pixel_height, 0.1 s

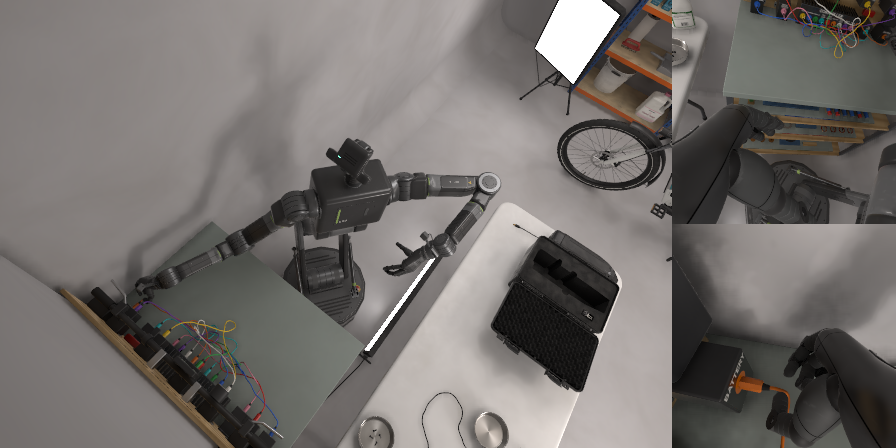R -583 1672 514, -28 82 -50, -71 17 68, 9, tips 18 30 107, 18 65 108, 6 43 74, -10 40 66, -21 39 60. L 420 1462 665, -57 66 49, 43 -27 86, 96, tips 15 12 123, 21 -106 124, 4 -106 125, -13 -107 122, -28 -104 102. Base. Camera 1720, 11 87 48, 99 -13 0

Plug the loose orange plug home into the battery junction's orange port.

R141302035499492501501t500500500i500500500m500500500r500500500l500500500 L391256258500500500500 B500500500
